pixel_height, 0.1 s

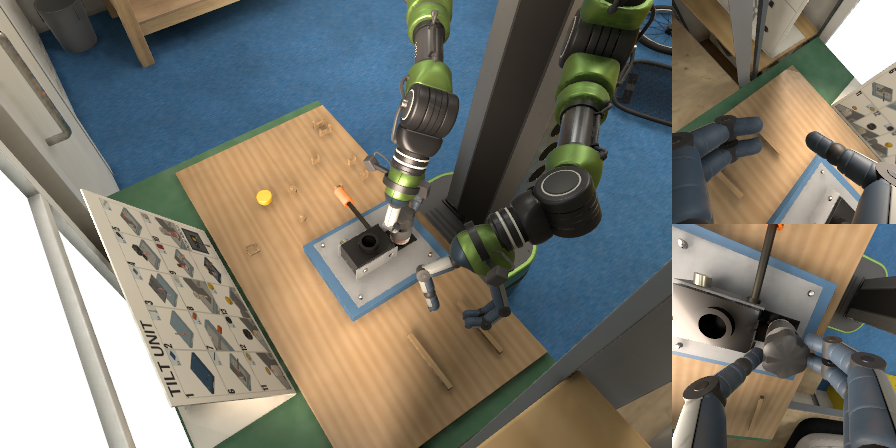R 102 767 530, 5 100 7, 55 -8 83, 41, tips 0 -30 146, 12 29 147, -12 29 147. L 146 683 283, -37 76 -54, -93 -24 29, 40, tips 0 29 130, 12 -28 130, -12 -28 131. Base. Camera 886, -3 83 56, 100 4 0

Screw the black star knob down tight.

R402214118500541500482t500522492i500484496m500484496 L448316203500500500499t500500500i500500500m500500500 B500500500
